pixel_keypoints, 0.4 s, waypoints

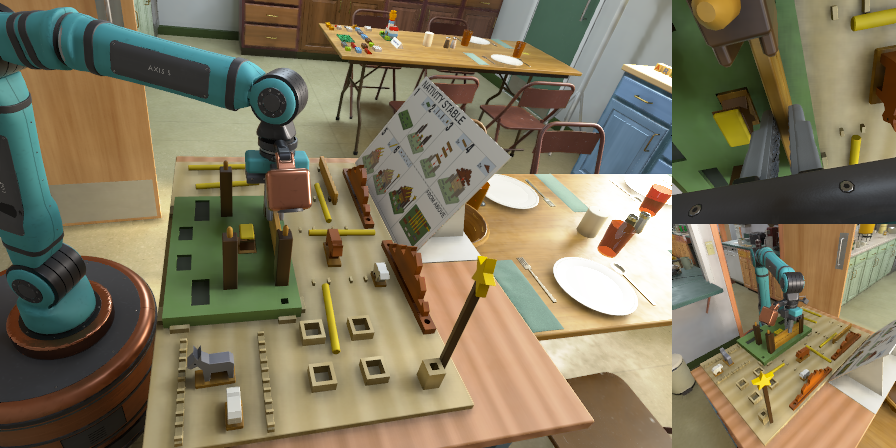R -118 -21 842, -10 86 49, 97 -3 26, 10. Base. Camera 1530, 14 -79 -60

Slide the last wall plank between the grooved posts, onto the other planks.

R442391498426479494451478500 B500500500
